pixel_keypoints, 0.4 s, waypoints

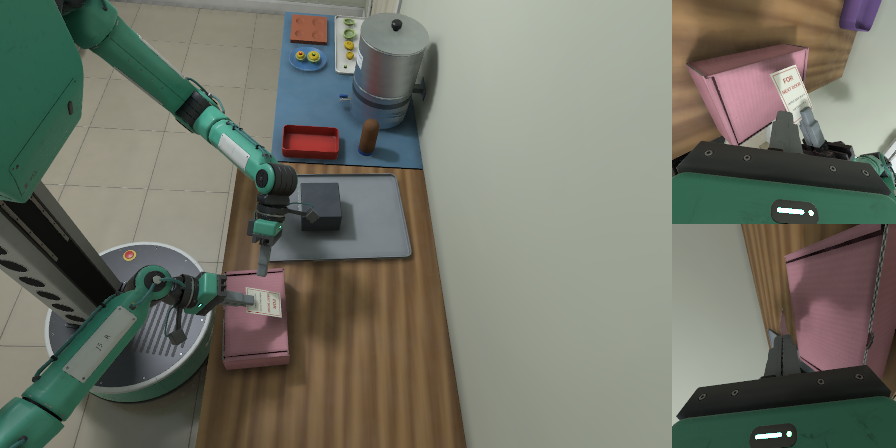R -195 169 935, 79 23 56, -60 49 64, 0. L -167 106 965, -18 97 16, -4 16 -99, 0. Base. Camera 1043, 9 -54 -84

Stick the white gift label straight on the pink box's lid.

R353614540407620535402627539 L439533503430612503432607503 B500500500
